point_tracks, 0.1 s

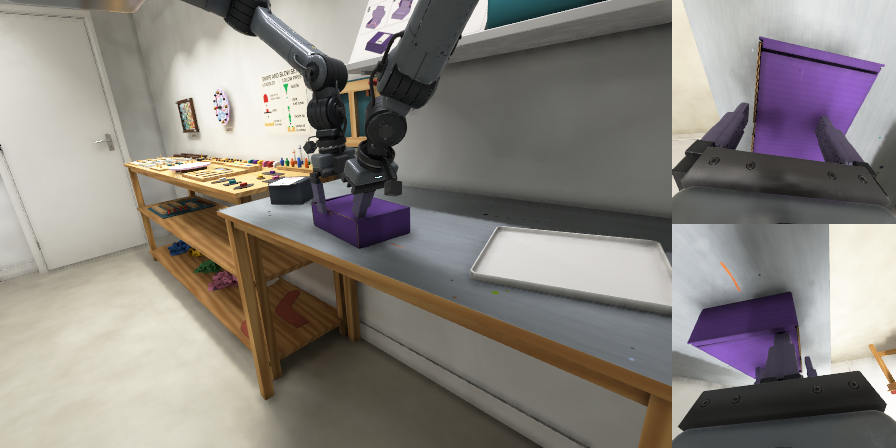R 50 -30 737, -17 70 69, -87 23 -44, 0. L 12 -54 838, 16 93 34, 86 -30 42, 94. Base. Camera 1083, -9 -95 -31
0: (371.9, 162.7, 0.654)
1: (362.3, 208.0, 0.741)
2: (354.4, 210.0, 0.732)
10: (331.9, 151.3, 0.797)
11: (359.2, 194.5, 0.862)
12: (319.2, 207.3, 0.814)
base: (0.000, 0.000, 0.000)

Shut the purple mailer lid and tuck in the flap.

0: (372.0, 165.7, 0.656)
1: (362.5, 210.7, 0.743)
2: (354.5, 212.7, 0.734)
10: (329.5, 137.1, 0.789)
11: (350.5, 183.8, 0.846)
12: (324.2, 191.7, 0.815)
